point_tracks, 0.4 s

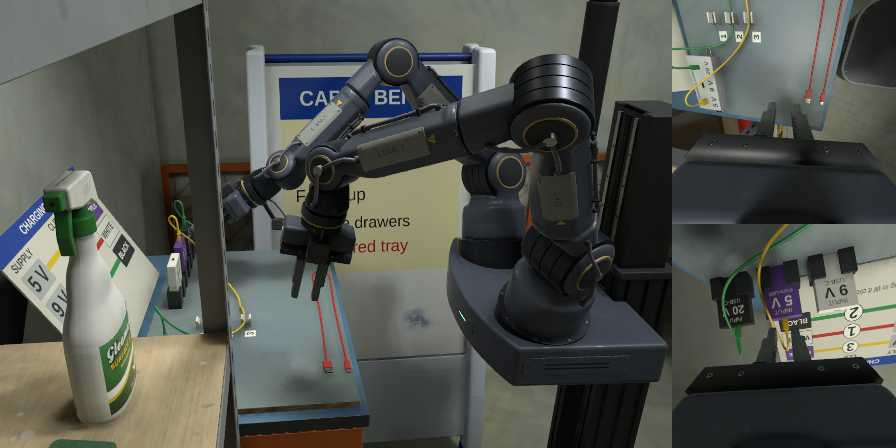R -292 4 1264, -84 52 15, 3 32 -95, 20. L -49 108 967, -22 88 43, 97 17 15, 22. Base. Camera 630, 0 -92 -38
0: (244.4, 195.3, 1.246)
1: (200.0, 221.9, 1.283)
2: (196.5, 227.9, 1.245)
10: (319.7, 225.1, 0.915)
11: (317.3, 291.4, 0.970)
12: (292.0, 287.5, 0.964)
base: (0.000, 0.000, 0.000)

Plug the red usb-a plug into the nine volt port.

0: (253.2, 189.0, 1.237)
1: (213.7, 220.5, 1.283)
2: (208.1, 224.9, 1.244)
10: (324.0, 227.5, 0.928)
11: (323.9, 295.5, 0.975)
12: (298.6, 292.3, 0.970)
